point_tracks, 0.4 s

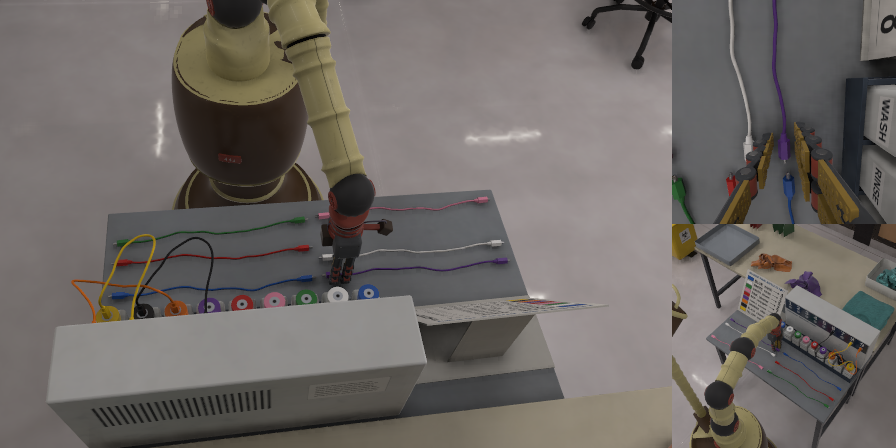R 5 101 1341, -8 56 83, 14 83 -55, 27. Base. Camera 1904, 8 -56 -82
0: (342.6, 239.7, 1.242)
1: (335.9, 259.8, 1.354)
2: (338.9, 278.4, 1.328)
base: (0.000, 0.000, 0.000)

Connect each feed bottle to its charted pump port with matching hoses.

0: (342.1, 240.3, 1.247)
1: (335.7, 260.7, 1.358)
2: (338.7, 279.2, 1.332)
